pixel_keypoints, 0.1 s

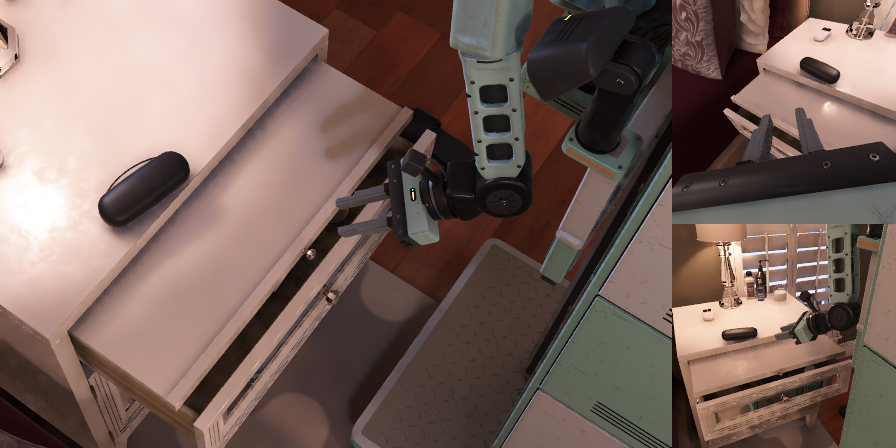R 15 -10 1444, -90 21 38, -7 -94 33, 30. Camera 2216, 6 -49 -87

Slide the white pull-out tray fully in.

R581460529508497542508478535
